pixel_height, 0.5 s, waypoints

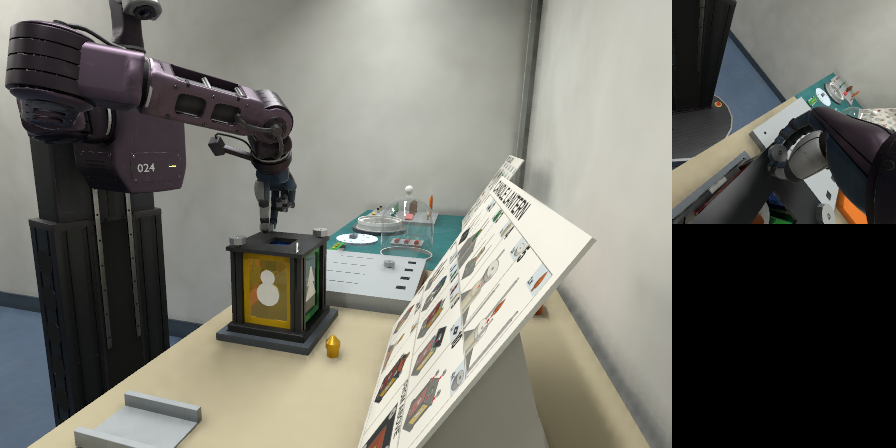R -119 153 736, -3 100 -6, 2 6 100, 21, tips 13 21 105, 20 55 105, 6 55 106, -8 34 56, -18 32 50. Base. Camera 287, 0 20 98, 100 -2 0

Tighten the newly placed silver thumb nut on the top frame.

R266224134496591495482t502517496i499494498m499492496r500500496l501501497 B500500500
